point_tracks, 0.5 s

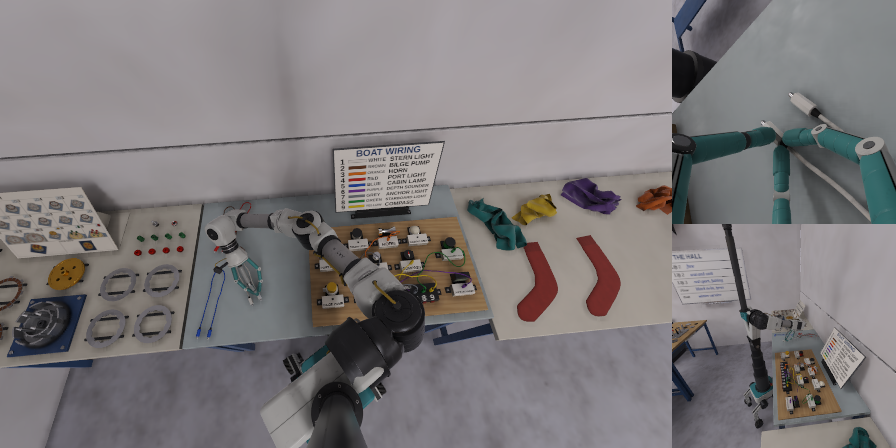R -317 268 1082, 34 86 39, -38 -26 89, 7, tips 0 -15 200, 7 2 199, -8 2 199. Base. Camera 1099, 0 -46 -89
0: (241.2, 266.2, 1.035)
1: (255.8, 291.9, 1.070)
2: (255.0, 288.6, 1.094)
3: (0.000, -0.015, 0.200)
4: (0.007, 0.002, 0.199)
5: (-0.008, 0.002, 0.199)
base: (0.000, 0.000, 0.000)

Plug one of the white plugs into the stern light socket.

0: (238.2, 264.1, 0.997)
1: (253.0, 289.5, 1.042)
2: (252.4, 286.8, 1.059)
4: (-0.004, 0.000, 0.195)
5: (0.003, 0.000, 0.195)
